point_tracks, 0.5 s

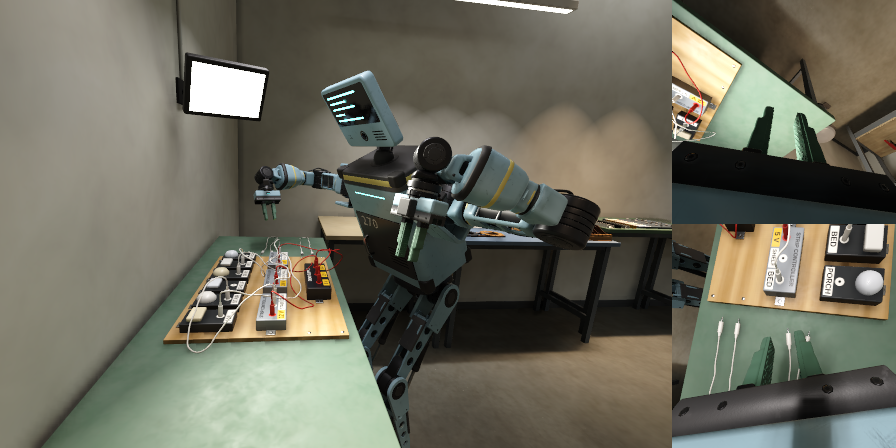R -291 -30 1456, 20 93 -31, -89 4 -45, 27. L 151 63 697, -22 97 10, 54 20 -82, 27. Base. Camera 443, 5 -98 -21
0: (265.7, 191.8, 1.493)
1: (274.5, 216.0, 1.466)
2: (264.2, 216.4, 1.445)
10: (420.2, 197.2, 0.685)
11: (414.3, 255.7, 0.678)
12: (398.6, 249.6, 0.716)
base: (0.000, 0.000, 0.000)

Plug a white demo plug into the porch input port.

0: (270.1, 205.2, 1.580)
1: (271.5, 225.6, 1.509)
2: (261.3, 225.0, 1.508)
10: (420.2, 196.9, 0.685)
11: (414.3, 255.4, 0.678)
12: (398.6, 249.4, 0.716)
